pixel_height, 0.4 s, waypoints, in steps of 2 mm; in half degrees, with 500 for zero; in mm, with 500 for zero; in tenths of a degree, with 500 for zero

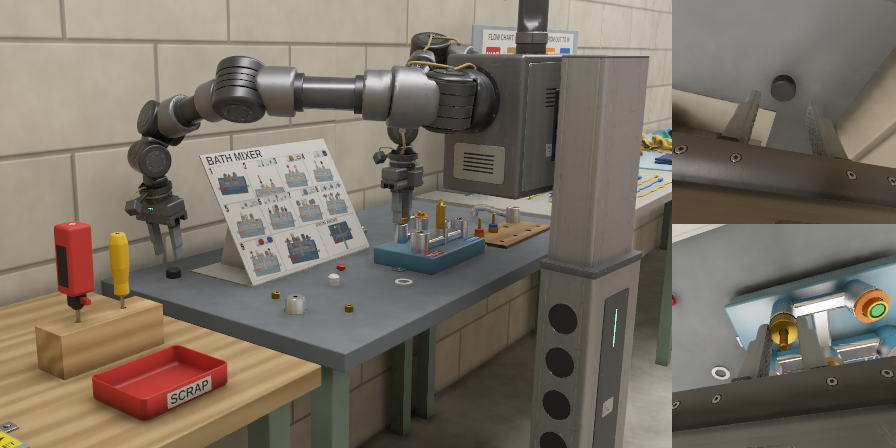R 157 382 1773, 0 100 0, 63 0 78, 28. L -358 423 1602, 12 98 15, -81 0 58, 50. Base. Camera 1304, 0 22 98, 100 -1 0

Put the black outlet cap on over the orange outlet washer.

R400216461500597501491 L167250440500500500500 B500500500
